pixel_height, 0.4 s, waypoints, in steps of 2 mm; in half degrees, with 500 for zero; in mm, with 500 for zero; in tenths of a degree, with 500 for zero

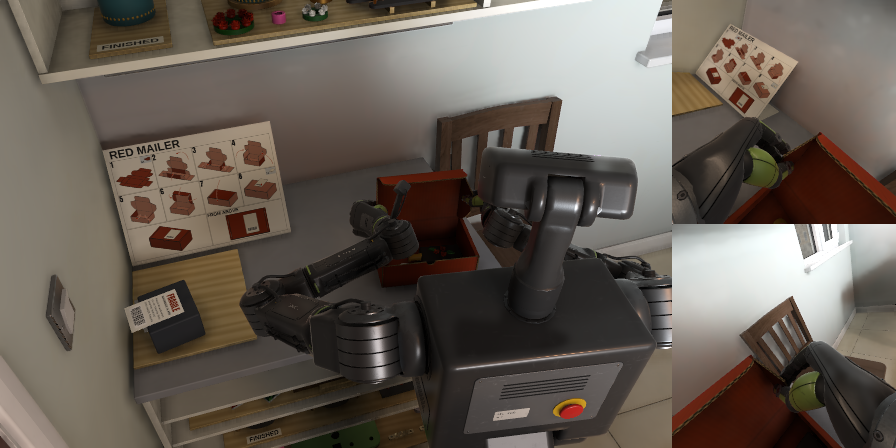R 290 848 1041, -52 50 69, 79 -2 61, 0, tips 17 41 123, 17 54 124, 6 54 124, -10 42 56, -22 42 50. L 67 850 1014, 31 50 81, 93 1 -36, 0, tips 15 -40 124, 22 -54 126, 3 -51 123, -10 -43 56, -22 -42 51. Base. Camera 1794, -2 66 75, 100 3 0

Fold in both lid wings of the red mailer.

R465197473500497501500t501529485i502483492m499484490r500501500l500500500 L379207472500502499500t500502500i500497500m500498500r500500500l500500500 B500500500
